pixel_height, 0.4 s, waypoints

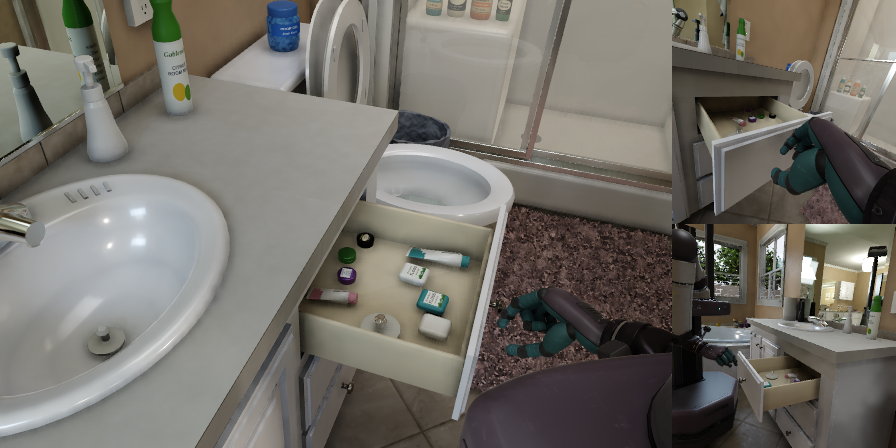R 250 610 526, -57 79 22, -19 -40 90, 12, tips 15 28 124, 15 66 125, 6 44 74, -10 40 66, -21 39 59. Camera 693, 1 62 79, 100 -1 0

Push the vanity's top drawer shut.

R481326083500500500490t500507500i501492500m500500500r500500500l500501499
